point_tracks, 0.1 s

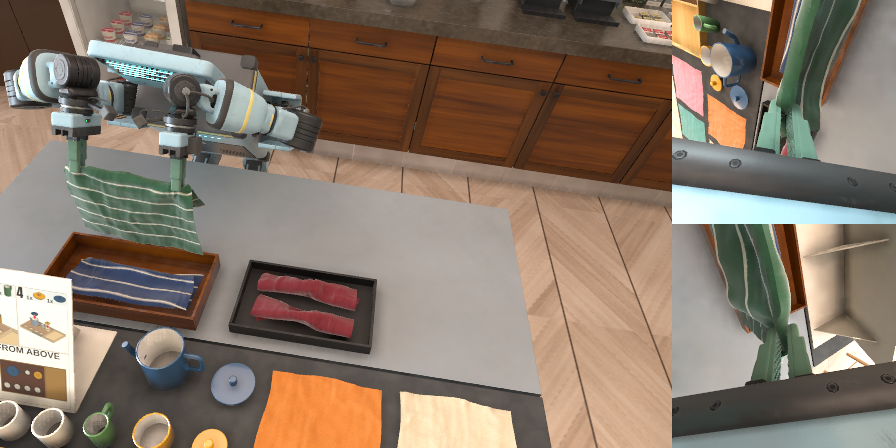R -589 -130 1057, -14 96 25, -6 25 -97, 9. L -358 -88 1050, -13 96 26, 6 -26 96, 8. Base. Camera 1010, 9 -68 -73
0: (76.3, 112.1, 1.026)
1: (80.2, 164.9, 1.071)
2: (72.6, 166.6, 1.043)
10: (179.2, 130.7, 1.018)
11: (179.2, 183.1, 1.064)
12: (174.3, 185.3, 1.036)
base: (0.000, 0.000, 0.000)

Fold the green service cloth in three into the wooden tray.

0: (74.3, 115.7, 1.022)
1: (77.7, 168.7, 1.064)
2: (71.1, 170.2, 1.040)
10: (177.4, 134.8, 1.013)
11: (177.4, 187.3, 1.057)
12: (172.8, 189.5, 1.032)
